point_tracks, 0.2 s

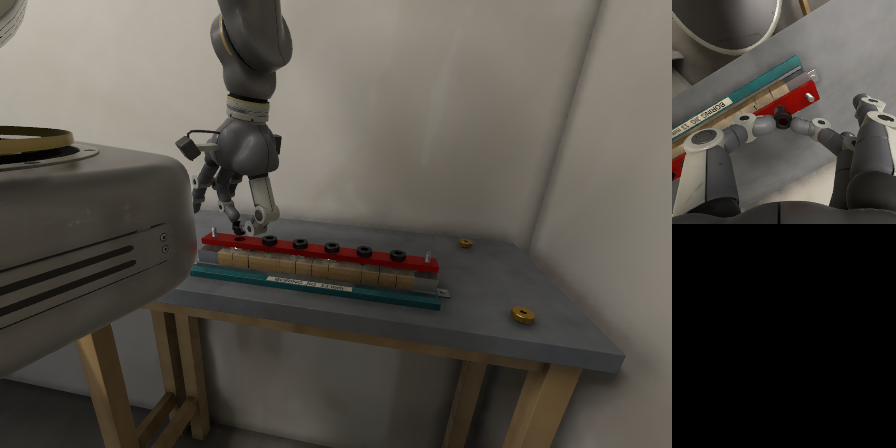R -166 -1 523, -21 87 44, -74 -44 51, 17, tips 0 -22 158, 30 98 175, 0 18 160, -30 98 175. Base. Camera 268, 5 -94 -33
0: (243.6, 154.8, 0.470)
1: (244.9, 227.2, 0.513)
2: (232.5, 217.8, 0.532)
3: (0.000, -0.022, 0.158)
4: (0.030, 0.098, 0.175)
5: (0.000, 0.018, 0.160)
6: (-0.030, 0.098, 0.175)
base: (0.000, 0.000, 0.000)

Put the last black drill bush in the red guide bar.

0: (242.7, 156.0, 0.470)
1: (241.8, 226.3, 0.517)
2: (234.4, 220.7, 0.529)
3: (0.000, -0.017, 0.156)
5: (0.000, 0.011, 0.157)
